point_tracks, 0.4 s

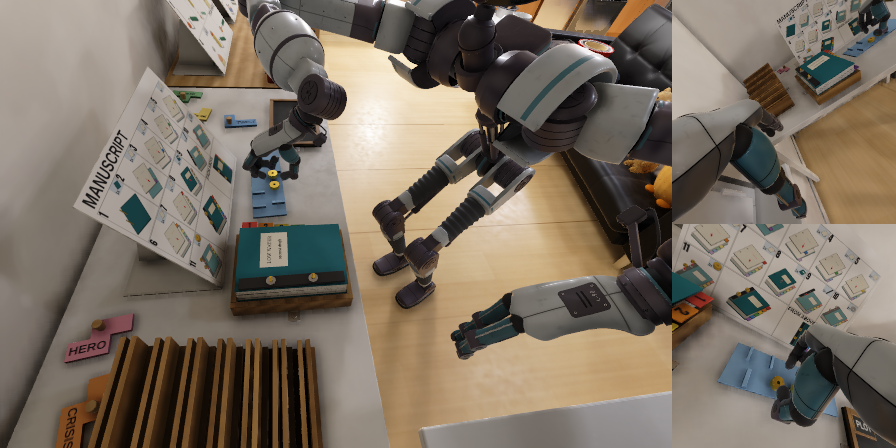R -164 -121 831, -9 64 77, -100 -4 -8, 19, tips 24 31 134, 25 86 135, 9 54 93. L 260 171 481, -9 63 77, 99 -4 14, 119, tips 22 14 152, 30 -130 154, 6 -130 154. Base. Camera 614, 8 -63 -77
0: (269.5, 138.8, 0.739)
1: (280.3, 177.4, 0.832)
2: (265.4, 176.6, 0.829)
3: (0.024, 0.031, 0.134)
4: (0.025, 0.086, 0.135)
5: (0.009, 0.054, 0.093)
10: (553.7, 299.8, 0.389)
11: (545.7, 330.8, 0.491)
12: (462.8, 339.1, 0.471)
13: (0.022, 0.014, 0.152)
14: (0.030, -0.130, 0.154)
15: (0.006, -0.130, 0.154)
base: (0.000, 0.000, 0.000)

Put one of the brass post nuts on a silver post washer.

0: (269.8, 141.7, 0.745)
1: (280.5, 179.7, 0.839)
2: (265.6, 178.9, 0.836)
10: (553.4, 299.6, 0.389)
11: (545.5, 330.6, 0.492)
12: (462.7, 339.1, 0.472)
